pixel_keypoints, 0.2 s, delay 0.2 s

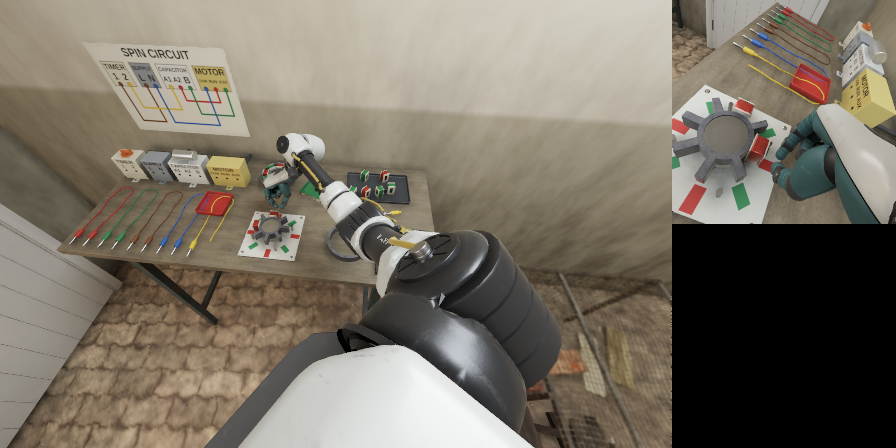R -188 -61 830, -3 78 63, -99 -11 9, 0, tips 16 37 122, 17 55 123, 7 43 72, -10 40 64, -21 39 58. Base. Head -49 52. Camera 685, 0 -61 -79

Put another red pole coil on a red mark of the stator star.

R468407523471460514461453528t499486503i498516502m500500502r500500502l500500502 B500500500
